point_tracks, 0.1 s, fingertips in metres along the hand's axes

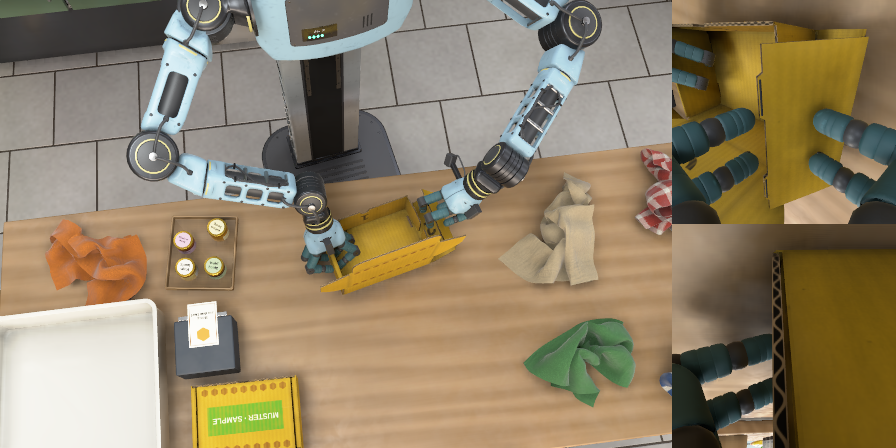R -3 94 1451, 23 69 68, 93 -37 7, 3, tips 19 -10 108, 19 10 108, -19 10 109, -19 -10 108. L 201 -10 1402, -54 46 71, 77 -8 63, 36, tips 18 26 110, 19 -26 111, -19 -26 111, -19 26 111. Base. Camera 1411, -2 -33 -94
0: (320.5, 228.0, 1.369)
1: (328.7, 267.5, 1.450)
2: (338.5, 263.6, 1.452)
3 thumb: (0.019, -0.010, 0.108)
4 index: (0.019, 0.010, 0.108)
5 middle: (-0.019, 0.010, 0.109)
6 ring: (-0.019, -0.010, 0.108)
10: (468.1, 190.4, 1.317)
11: (438.6, 217.3, 1.420)
12: (420.7, 219.2, 1.384)
13 thumb: (0.018, 0.026, 0.110)
14 index: (0.019, -0.026, 0.111)
15 middle: (-0.019, -0.026, 0.111)
16 ring: (-0.019, 0.026, 0.111)
base: (0.000, 0.000, 0.000)

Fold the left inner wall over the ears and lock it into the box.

0: (319.9, 228.8, 1.379)
1: (329.3, 269.1, 1.457)
2: (337.7, 265.7, 1.459)
3 thumb: (0.019, -0.001, 0.101)
4 index: (0.019, -0.003, 0.097)
5 middle: (-0.019, -0.004, 0.097)
6 ring: (-0.019, 0.004, 0.097)
10: (455.3, 194.4, 1.306)
11: (420.7, 222.3, 1.400)
12: (404.2, 222.8, 1.360)
13 thumb: (0.019, 0.027, 0.111)
15 middle: (-0.019, -0.027, 0.111)
16 ring: (-0.019, 0.027, 0.111)
